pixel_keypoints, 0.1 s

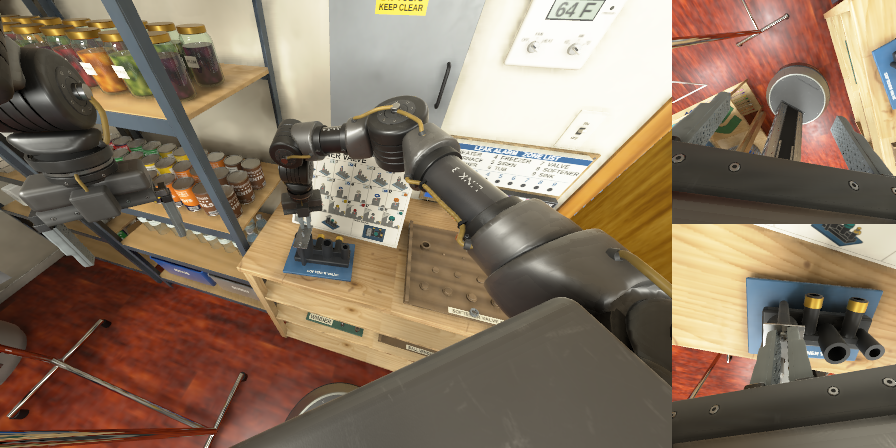R -98 0 720, 0 67 75, 99 -13 11, 9. L -316 28 355, -7 76 65, 82 -33 47, 110. Head -20 48. Camera 1514, 0 -67 -74

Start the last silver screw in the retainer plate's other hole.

R464456499462501494475496504 L251423501
